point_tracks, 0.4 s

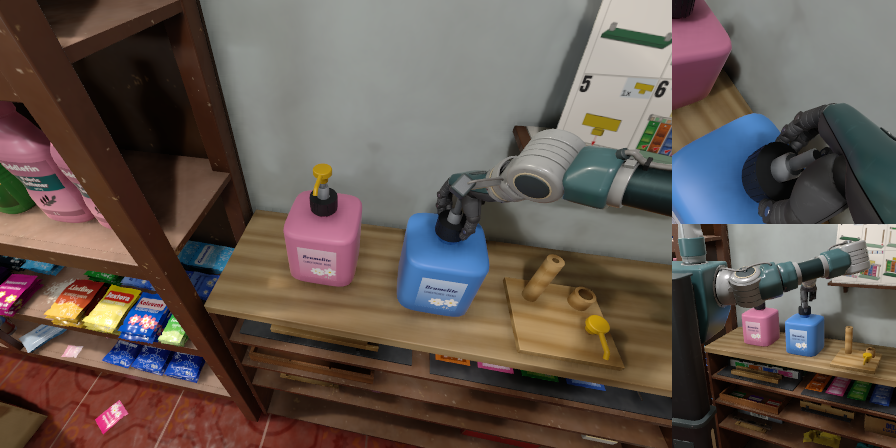R 227 -6 622, 0 70 71, -26 -69 68, 53, tips 14 12 124, 24 80 125, 6 79 125, -10 41 66, -22 39 59. Base. Camera 650, 0 -71 -71
0: (472.3, 168.4, 0.537)
1: (463.4, 233.4, 0.598)
2: (444.3, 207.4, 0.647)
3: (0.014, 0.012, 0.124)
4: (0.024, 0.080, 0.125)
5: (0.006, 0.079, 0.125)
6: (-0.010, 0.041, 0.066)
7: (-0.022, 0.039, 0.059)
base: (0.000, 0.000, 0.000)

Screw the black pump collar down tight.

0: (471.4, 169.0, 0.537)
1: (448.8, 229.8, 0.605)
2: (456.1, 211.7, 0.640)
3: (0.017, 0.028, 0.122)
4: (0.023, 0.072, 0.125)
5: (0.006, 0.070, 0.123)
6: (-0.010, 0.041, 0.061)
7: (-0.020, 0.040, 0.056)
